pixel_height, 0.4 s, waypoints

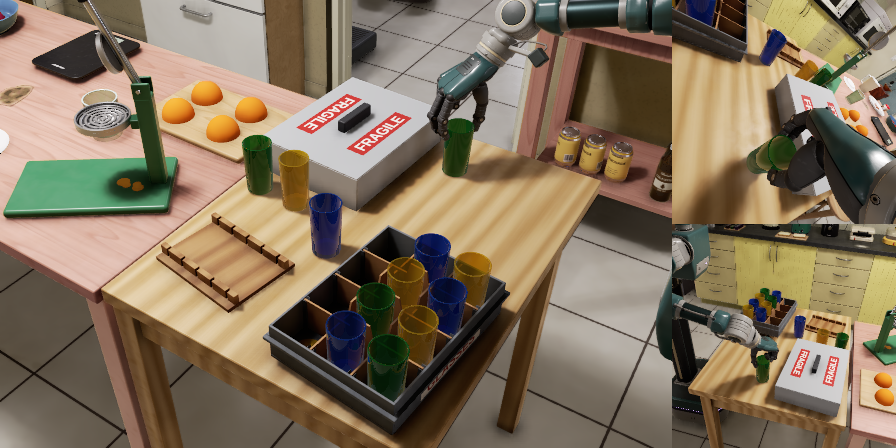R 226 736 1181, 0 100 0, -94 0 -35, 48, tips 15 13 125, 24 77 125, 6 75 126, -10 40 66, -21 39 59. Camera 832, 0 63 77, 100 0 0

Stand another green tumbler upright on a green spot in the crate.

R457122110500500500483t500516498i499492499m500492498r500500495l501500497
